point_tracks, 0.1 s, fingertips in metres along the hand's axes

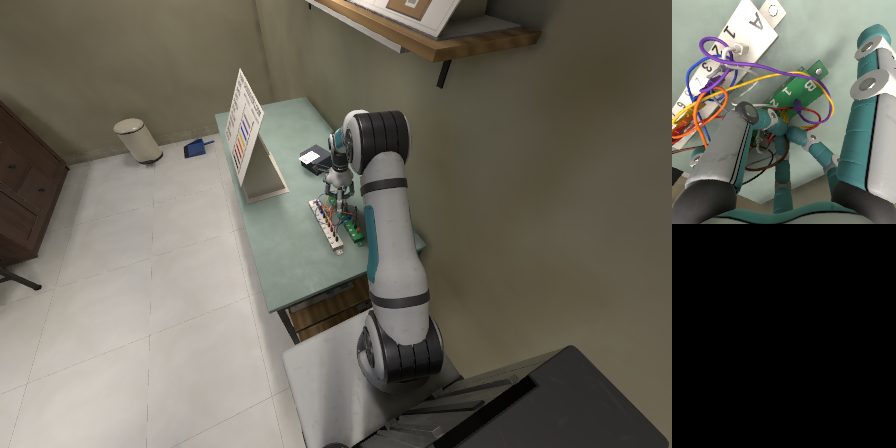R 15 -113 1008, 0 62 78, 96 -23 18, 3, tips 0 -8 134, 105 -34 136, 7 8 135, -8 7 134, -108 -35 134. Base. Head -25 51. Camera 780, 0 -63 -78
0: (339.0, 172.9, 0.914)
1: (335.9, 196.2, 1.006)
2: (341.2, 195.0, 1.010)
3 thumb: (0.000, -0.008, 0.134)
4 index: (0.105, -0.034, 0.136)
5 middle: (0.007, 0.008, 0.135)
6 ring: (-0.008, 0.007, 0.134)
7 little: (-0.108, -0.035, 0.134)
base: (0.000, 0.000, 0.000)
head: (-0.438, 0.893)

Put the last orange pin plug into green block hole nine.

0: (339.1, 174.1, 0.918)
1: (336.3, 197.1, 1.010)
2: (340.9, 196.1, 1.014)
3 thumb: (0.000, 0.006, 0.122)
4 index: (0.101, -0.033, 0.138)
5 middle: (-0.003, -0.004, 0.123)
6 ring: (0.003, -0.004, 0.123)
7 little: (-0.106, -0.034, 0.135)
